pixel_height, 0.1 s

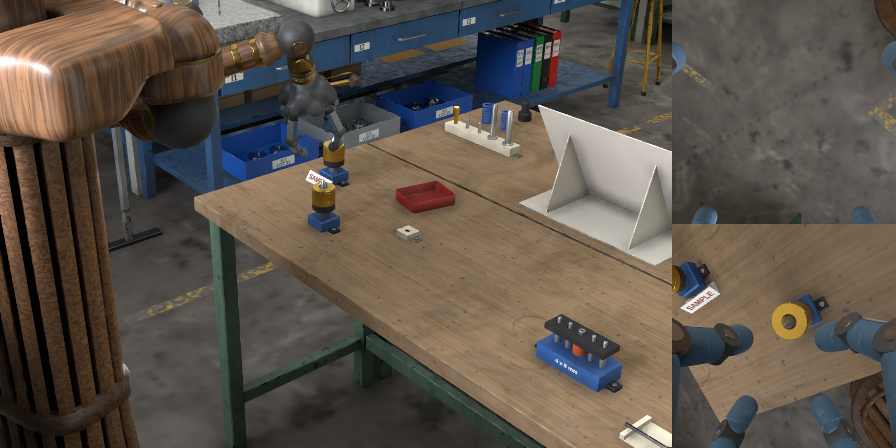R -50 840 2062, 13 94 32, -59 33 -74, 76, tips 0 -48 179, 48 -1 179, 0 48 179, -48 0 179. L -720 803 2281, 10 99 11, 52 5 -86, 195, tips 0 110 179, 110 0 179, 0 -110 179, -110 0 179. Base. Camera 1094, 0 46 89, 100 0 0

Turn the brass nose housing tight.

R312137260511490491500t500501500i500500501m501499500r500500500 L052092291500500500500 B500500500
